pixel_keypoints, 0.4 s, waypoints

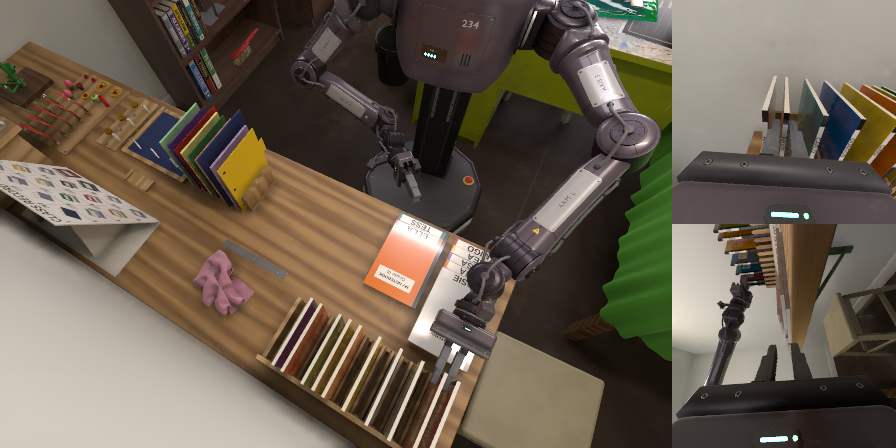R 227 -78 1059, 26 86 -44, 8 43 90, 20. L 197 294 698, -47 87 -16, -86 -42 27, 10. Base. Camera 950, -8 -43 -90

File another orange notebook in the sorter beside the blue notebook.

R564408500 L630641501596721501612734501 B500500500
